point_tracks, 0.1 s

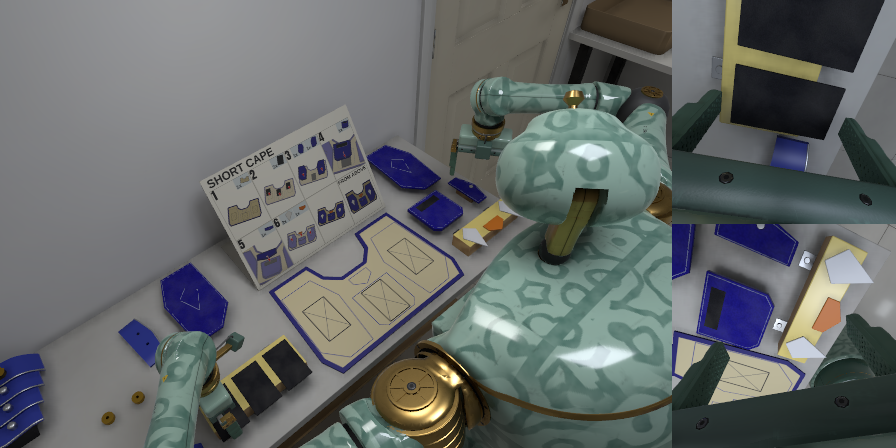R 342 -124 1131, 7 67 74, 96 16 -24, 110. L -222 350 898, 7 67 74, 63 54 -56, 110. Base. Camera 1746, -8 -67 -74
0: (485.4, 130.8, 1.043)
1: (449.8, 168.2, 1.146)
2: (505.5, 175.2, 1.115)
10: (201.0, 379.5, 0.810)
11: (236.2, 433.3, 0.862)
12: (202.8, 381.6, 0.935)
base: (0.000, 0.000, 0.000)

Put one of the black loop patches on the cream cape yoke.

0: (485.5, 130.8, 1.043)
1: (450.0, 168.1, 1.146)
2: (505.7, 175.1, 1.115)
10: (203.5, 381.6, 0.818)
11: (238.1, 434.6, 0.870)
12: (204.8, 383.2, 0.943)
